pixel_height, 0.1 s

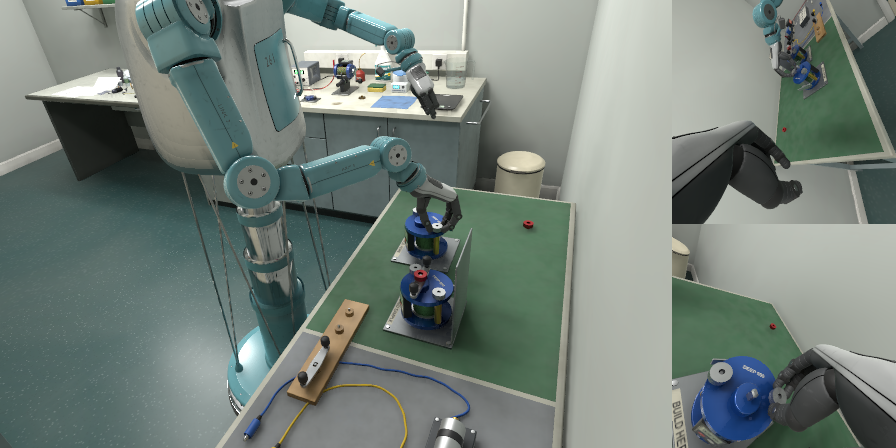R 177 558 842, 0 100 0, 100 0 6, 15, tips 14 32 124, 24 63 125, 6 61 124. L 237 446 1274, 33 94 9, -25 0 97, 11, tips 16 -28 124, 16 -65 125, 6 -43 74. Base. Camera 656, -5 53 84, 100 9 0

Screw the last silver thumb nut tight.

R436225099499536500485t503514495i499493498m500497498 L429112210t500500500i500501500m500500499 B500500500
